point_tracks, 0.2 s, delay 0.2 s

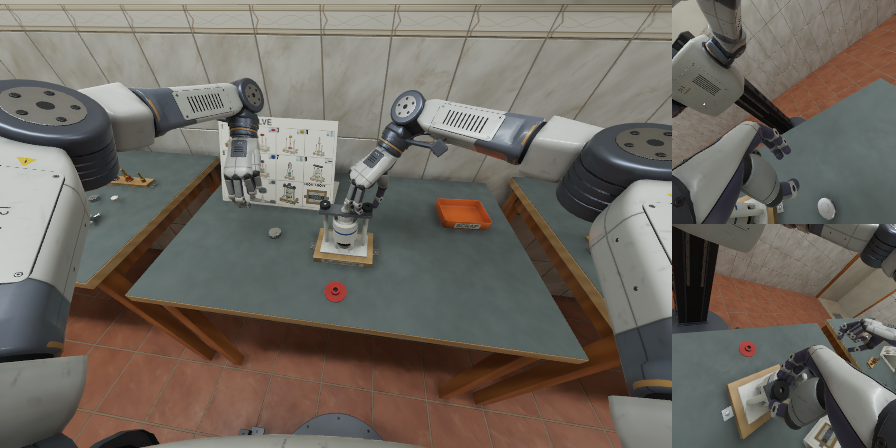R 78 -44 560, 1 71 71, -87 36 -34, 30, tips 17 24 124, 24 71 125, 6 68 125, -10 43 56, -22 42 51. L -225 -69 565, 0 71 70, 0 -70 71, 36, tips 15 -21 124, 23 -72 125, 6 -72 125, -10 -40 66, -21 -39 60. Base. Head 3 45. Camera 541, 0 -71 -70
0: (371.0, 162.2, 0.475)
1: (374.3, 202.1, 0.568)
2: (357.8, 208.7, 0.551)
3: (0.017, 0.024, 0.124)
4: (0.024, 0.071, 0.125)
5: (0.006, 0.068, 0.125)
6: (-0.010, 0.043, 0.056)
7: (-0.022, 0.042, 0.051)
10: (230.0, 150.7, 0.481)
11: (248.8, 188.9, 0.585)
12: (242.4, 202.5, 0.545)
13: (0.015, -0.021, 0.124)
14: (0.023, -0.072, 0.125)
15: (0.006, -0.072, 0.125)
16: (-0.010, -0.040, 0.066)
17: (-0.021, -0.039, 0.060)
base: (0.000, 0.000, 0.000)
head: (0.056, 0.781)

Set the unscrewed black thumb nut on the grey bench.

0: (371.2, 161.5, 0.474)
1: (376.5, 207.5, 0.551)
2: (355.6, 202.6, 0.565)
3: (0.016, 0.022, 0.124)
5: (0.006, 0.070, 0.125)
6: (-0.010, 0.041, 0.064)
7: (-0.021, 0.039, 0.058)
10: (229.6, 150.8, 0.480)
11: (248.4, 189.0, 0.584)
12: (242.1, 202.6, 0.544)
15: (0.006, -0.073, 0.125)
17: (-0.021, -0.039, 0.059)
head: (0.054, 0.781)
